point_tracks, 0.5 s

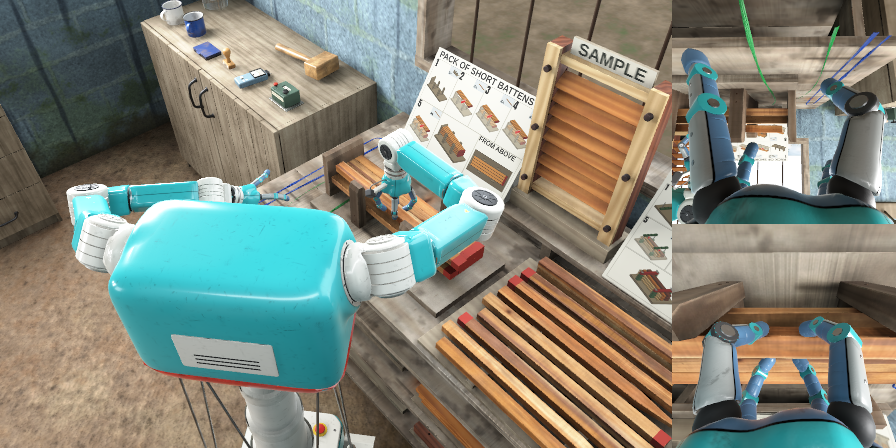R 162 -43 1644, 6 70 71, 13 -71 69, 41, tips 0 -31 122, 30 0 122, 0 23 122, -24 0 121. L -182 -59 1707, 65 9 75, -75 20 63, 100, tips 0 57 123, 90 0 114, 0 -57 123, -90 0 114. Base. Camera 2093, -6 -70 -71
0: (395.1, 173.6, 1.559)
1: (393.9, 214.9, 1.623)
2: (395.4, 199.4, 1.665)
3: (0.000, -0.031, 0.122)
4: (0.030, 0.000, 0.122)
5: (0.000, 0.023, 0.122)
6: (-0.024, 0.000, 0.121)
10: (237.5, 196.9, 1.616)
11: (256.0, 206.8, 1.744)
12: (285.3, 197.2, 1.669)
13: (0.000, 0.057, 0.123)
14: (0.090, 0.000, 0.114)
15: (0.000, -0.057, 0.123)
16: (-0.090, 0.000, 0.114)
base: (0.000, 0.000, 0.000)

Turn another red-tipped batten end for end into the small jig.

0: (387.9, 175.9, 1.576)
1: (387.3, 214.8, 1.645)
2: (388.4, 203.2, 1.677)
3: (0.000, -0.022, 0.119)
4: (0.017, 0.007, 0.117)
5: (-0.004, 0.011, 0.117)
6: (-0.010, 0.007, 0.114)
10: (237.4, 196.9, 1.616)
11: (256.0, 206.8, 1.744)
12: (285.2, 197.3, 1.669)
13: (0.000, 0.056, 0.123)
14: (0.094, 0.000, 0.110)
15: (0.000, -0.056, 0.123)
16: (-0.093, 0.000, 0.111)
